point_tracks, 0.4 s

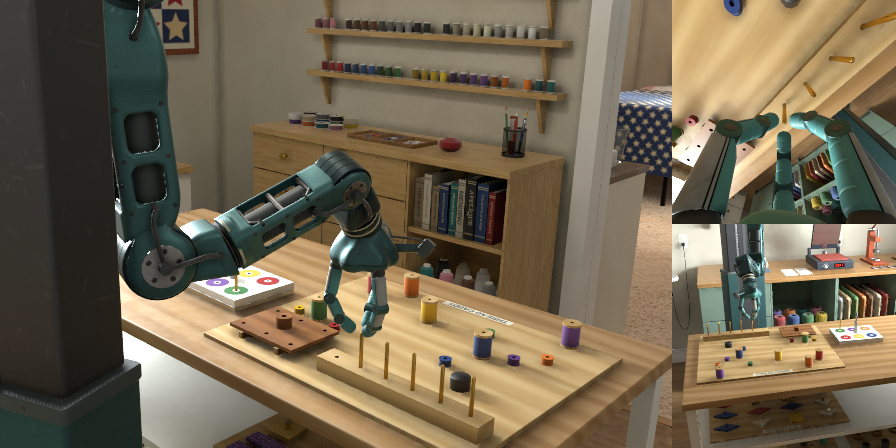R 39 148 1158, -2 96 27, -52 22 -82, 16, tips 0 -16 153, 14 8 152, -14 8 152. Base. Camera 1404, 2 -96 -27
0: (363.3, 245.7, 1.126)
1: (367.0, 318.4, 1.173)
2: (355.1, 326.4, 1.143)
3: (0.000, -0.016, 0.153)
4: (0.014, 0.008, 0.152)
5: (-0.014, 0.008, 0.152)
base: (0.000, 0.000, 0.000)

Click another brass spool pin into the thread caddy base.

0: (363.7, 256.6, 1.130)
1: (366.5, 329.1, 1.175)
2: (356.4, 336.1, 1.150)
3: (0.000, -0.011, 0.152)
4: (0.011, 0.007, 0.152)
5: (-0.011, 0.007, 0.152)
